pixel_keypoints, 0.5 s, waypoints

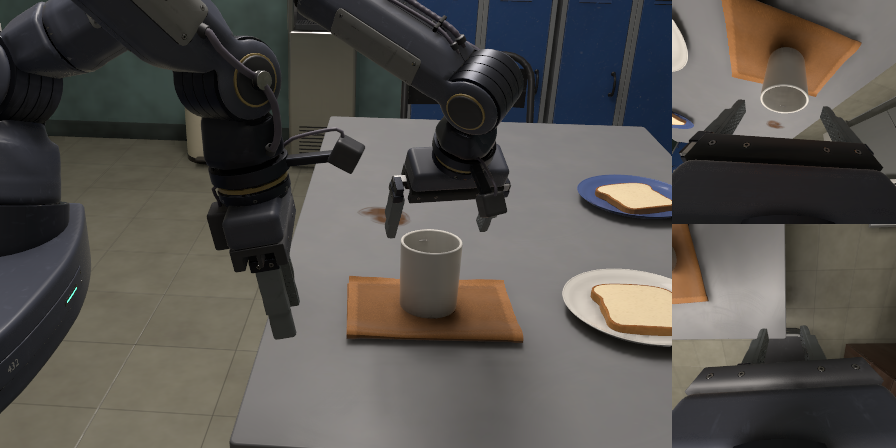R -48 80 723, 19 90 40, -1 41 -91, 45. L 128 -1 966, -10 60 79, -98 7 -17, 110. Camera 532, 1 -91 -41

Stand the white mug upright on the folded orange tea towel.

R420452500451600500446653500 L627332463553443466655434467
